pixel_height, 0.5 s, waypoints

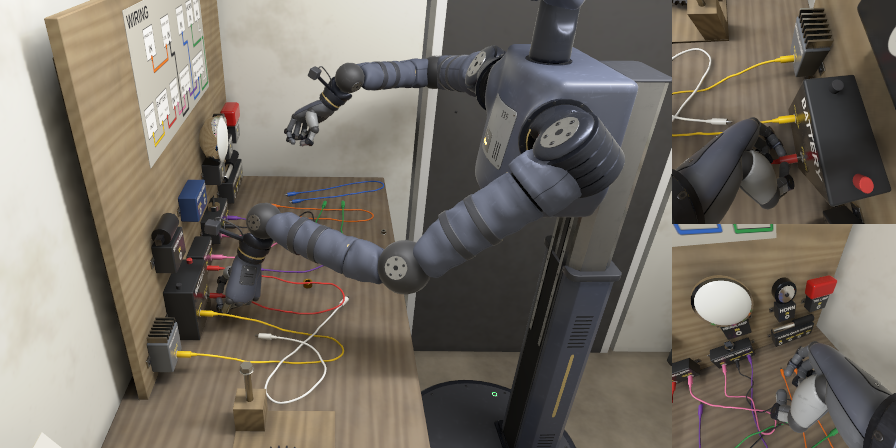R -95 546 1321, -25 84 -47, -71 17 68, 10, tips 18 29 107, 18 65 108, 6 43 75, -10 40 66, -21 39 60. L -248 742 935, -56 71 43, -12 -58 81, 1, tips 17 -34 107, 19 -56 108, 7 -45 63, -10 -43 56, -22 -42 51. Base. Camera 781, 1 51 86, 100 -1 0

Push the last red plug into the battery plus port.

R296146234500500499501t500500500i500500500m500500499r500500500l500500500 L216297041500500500499t502487493i502510494m500500500r501500500l501501500 B500500500
